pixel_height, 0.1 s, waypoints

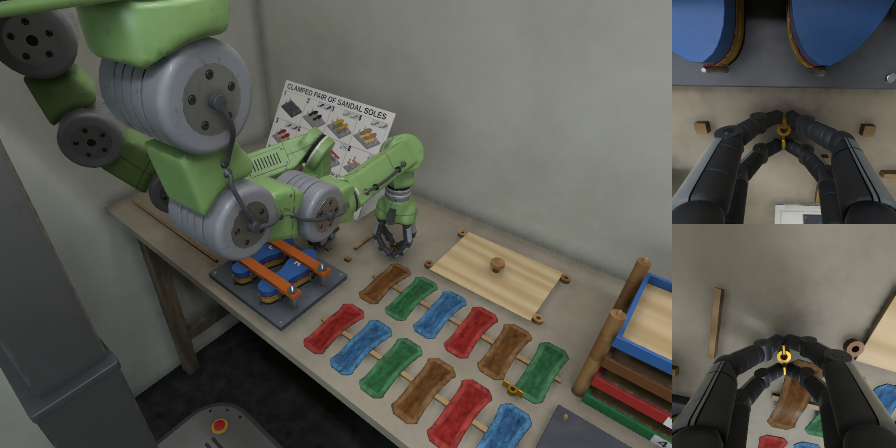R 130 679 834, 0 100 0, 92 0 -39, 0, tips 19 -7 146, 18 7 147, -18 7 146, -18 -7 146. L -53 692 888, 0 100 -1, -74 1 67, 1, tips 19 8 147, 18 -8 147, -18 -8 147, -18 8 147. Base. Camera 709, -1 59 81, 100 1 0

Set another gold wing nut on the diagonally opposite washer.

R374244065500501500500t500516492i500476486m500476487r500524487 L318235025501501500499t500484492i500523487m500525486r500475486 B500500500
